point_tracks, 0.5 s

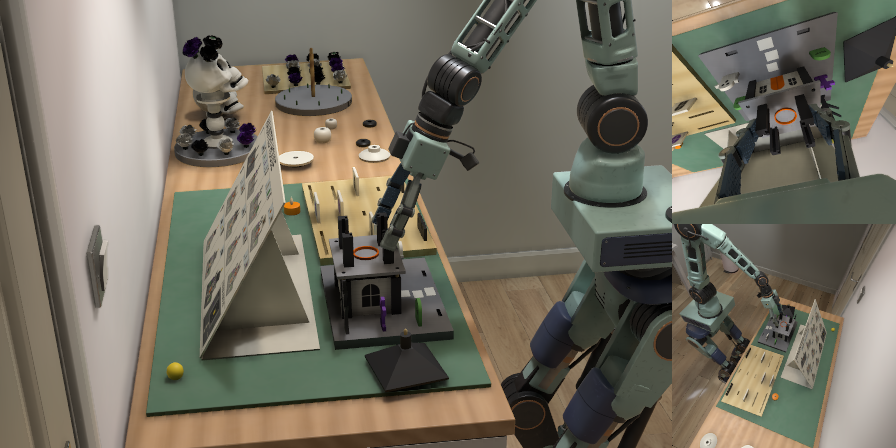R 87 6 1724, -38 86 36, 11 42 -90, 85. Base. Camera 918, -4 -90 -43
0: (413.5, 165.3, 1.681)
1: (380.5, 213.6, 1.771)
2: (390.3, 239.6, 1.677)
base: (0.000, 0.000, 0.000)

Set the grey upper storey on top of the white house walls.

0: (413.9, 171.6, 1.685)
1: (381.5, 220.6, 1.770)
2: (390.0, 244.2, 1.686)
